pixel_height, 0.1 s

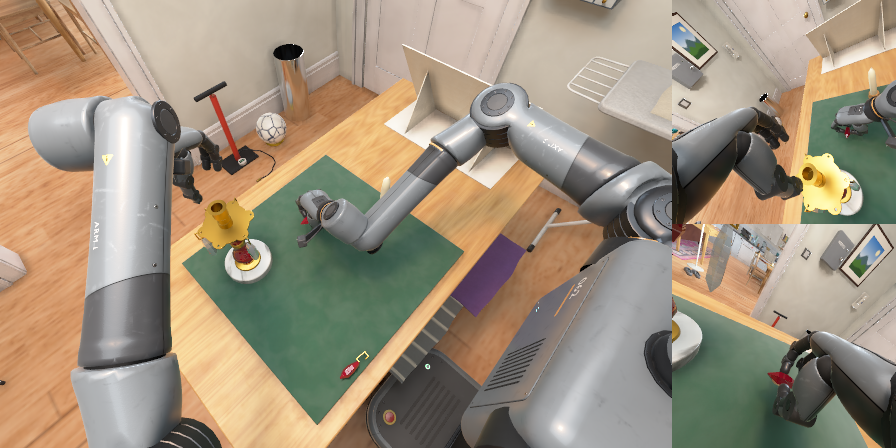R -92 704 464, -16 97 15, -42 -21 88, 5, tips 17 30 107, 25 58 109, 6 44 66, -13 41 58. L -247 422 366, 0 100 1, -15 1 -99, 57, tips 17 -10 123, 27 -83 125, 6 -83 124, -13 -40 67. Camera 762, -3 84 54, 100 3 0

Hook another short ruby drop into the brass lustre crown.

R313237042502502497495t501503499i500497498m500500500r500500500 L202178340500500500501t500500500i500500500m500500500r500500500
